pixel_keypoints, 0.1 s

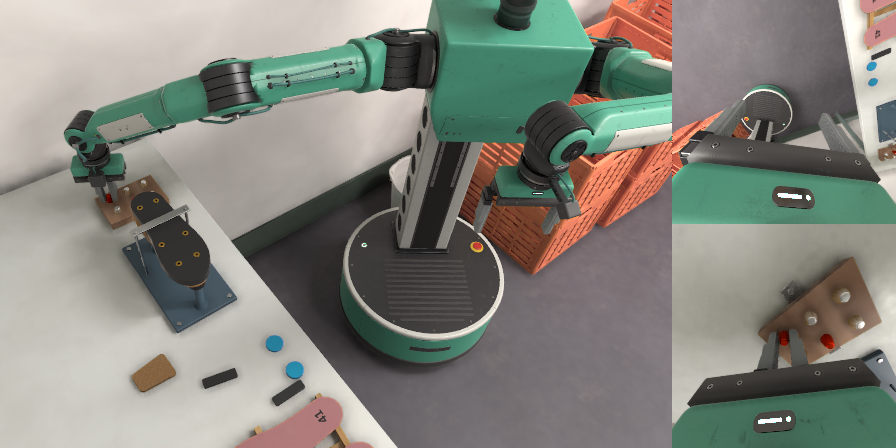R -558 -69 1422, -7 64 77, 99 -7 14, 16. L 303 2 990, -7 64 77, -100 -2 -8, 110. Base. Camera 1125, 7 -64 -77

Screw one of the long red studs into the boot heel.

R261401497267454497279453497 L698427500638499500711501500 B500500500
